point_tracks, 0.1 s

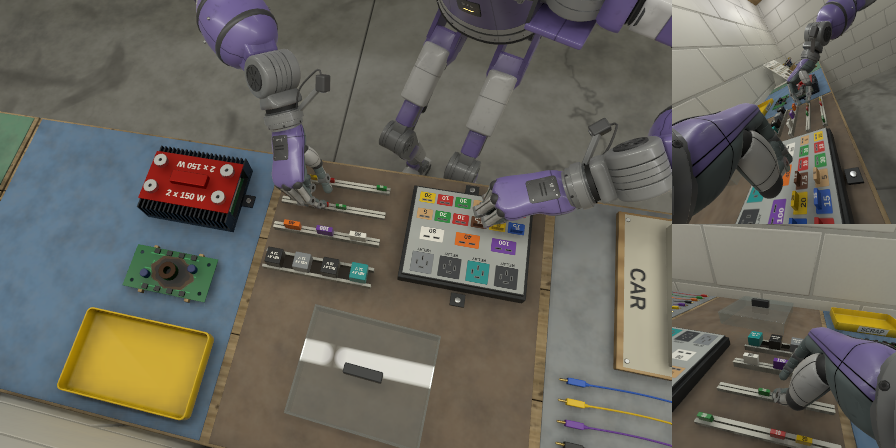R -22 -52 863, 52 50 69, -33 86 -38, 6, tips 15 32 124, 15 62 125, 7 43 74, -10 40 66. L 243 -22 788, -26 32 91, 96 -2 28, 0, tips 21 -44 81, 17 -48 125, 6 -43 74, -10 -40 66. Base. Camera 827, -9 -37 -92
0: (282.2, 153.1, 0.781)
1: (325.1, 187.7, 0.868)
2: (320.2, 199.9, 0.858)
3: (0.015, 0.032, 0.124)
4: (0.015, 0.062, 0.125)
5: (0.007, 0.043, 0.074)
6: (-0.010, 0.040, 0.066)
10: (531.5, 179.9, 0.679)
11: (490.4, 209.2, 0.791)
12: (479.6, 209.3, 0.786)
13: (0.021, -0.044, 0.081)
14: (0.017, -0.048, 0.125)
15: (0.006, -0.043, 0.074)
16: (-0.010, -0.040, 0.066)
base: (0.000, 0.000, 0.000)

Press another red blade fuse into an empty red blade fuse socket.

0: (278.9, 159.0, 0.801)
1: (321.0, 192.2, 0.889)
2: (316.3, 204.1, 0.879)
10: (529.1, 182.0, 0.679)
11: (488.3, 211.0, 0.792)
12: (477.5, 211.1, 0.786)
14: (0.017, -0.049, 0.125)
